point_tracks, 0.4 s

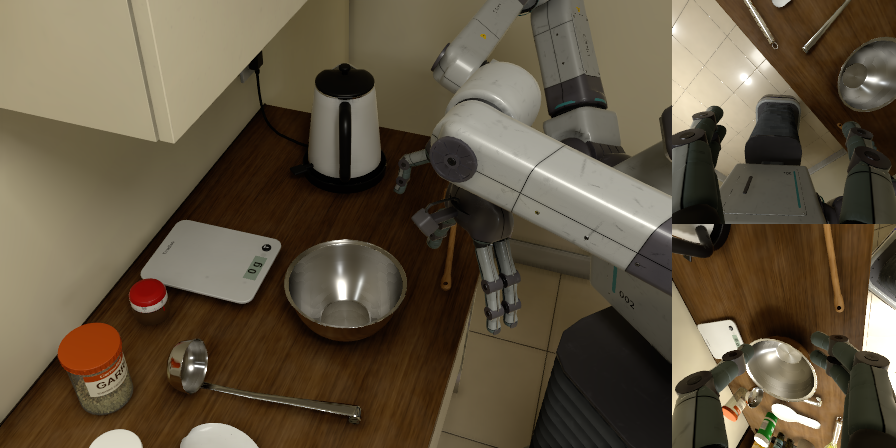R 143 -38 1164, -37 62 70, 81 58 -8, 63, tips 0 -42 146, 12 37 147, -12 37 147. L 158 63 853, 1 75 66, -42 -60 68, 126, tips 0 75 145, 12 -74 147, -12 -74 147. Camera 1830, -1 -75 -66
0: (457.7, 149.8, 1.081)
1: (401.2, 185.5, 1.167)
2: (442.5, 214.5, 1.161)
3: (0.000, -0.042, 0.146)
4: (0.012, 0.037, 0.147)
5: (-0.012, 0.037, 0.147)
10: (478.5, 198.2, 0.774)
11: (434.5, 238.3, 0.903)
12: (501.3, 317.0, 0.803)
13: (0.000, 0.075, 0.145)
14: (0.012, -0.074, 0.147)
15: (-0.012, -0.074, 0.147)

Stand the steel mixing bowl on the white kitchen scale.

0: (478.8, 194.3, 1.049)
1: (410.6, 229.1, 1.115)
2: (449.6, 253.5, 1.131)
3: (0.000, -0.037, 0.146)
4: (0.012, 0.036, 0.147)
5: (-0.012, 0.036, 0.147)
10: (477.9, 198.6, 0.774)
11: (433.9, 238.5, 0.903)
12: (500.5, 317.4, 0.804)
